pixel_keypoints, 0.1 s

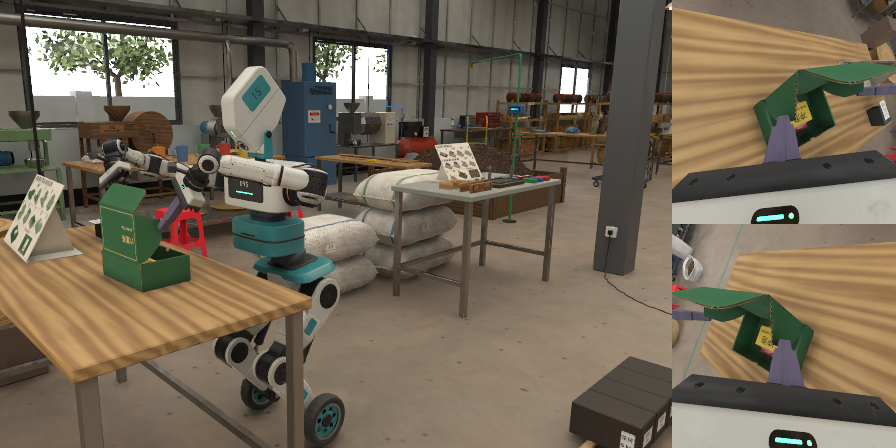R -731 -39 1876, 22 88 -42, -73 43 52, 0. L -515 5 1678, -61 71 35, -46 -68 58, 0. Base. Camera 556, 0 -98 -21

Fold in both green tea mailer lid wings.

R272435509275477508271483510 L353461479330502480332508479 B500500500
